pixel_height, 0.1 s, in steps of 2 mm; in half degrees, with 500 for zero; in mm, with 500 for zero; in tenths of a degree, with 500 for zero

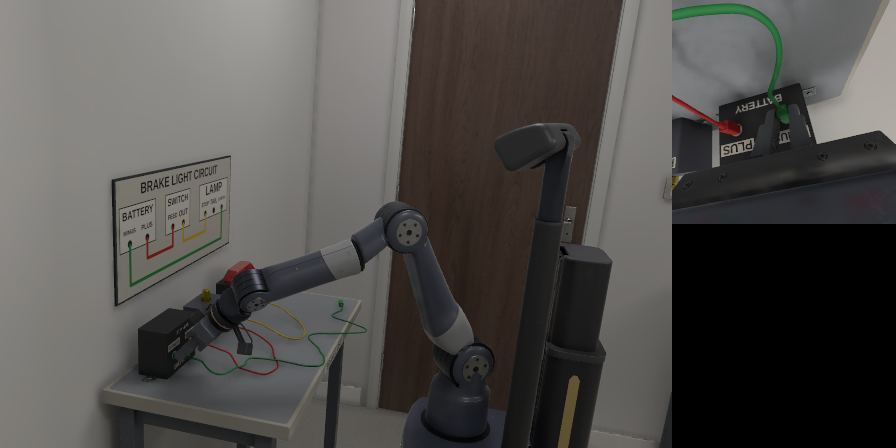R -292 557 1108, -66 74 17, -24 1 -97, 14. Base. Camera 1461, 1 22 97, 100 -7 0

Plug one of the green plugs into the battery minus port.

R183352452500500500509 B500500500
